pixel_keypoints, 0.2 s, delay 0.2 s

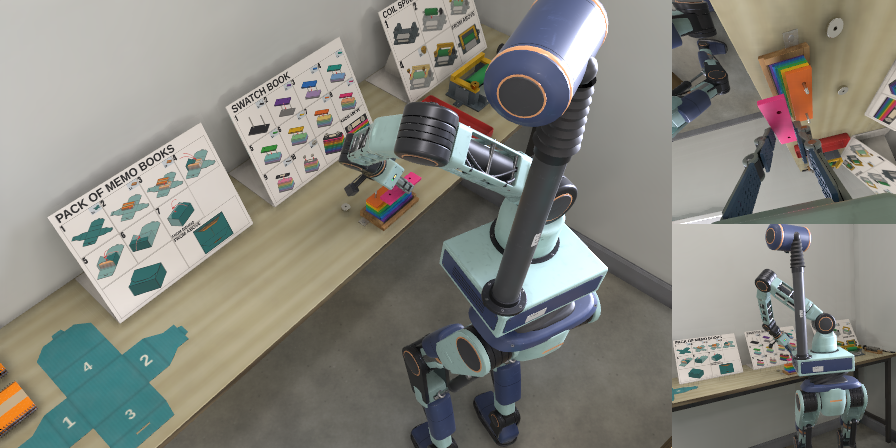R 164 -104 1634, 43 18 89, -73 -51 46, 33. Base. Camera 1292, -1 -65 -76

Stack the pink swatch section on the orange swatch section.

R543418504566441505554429502
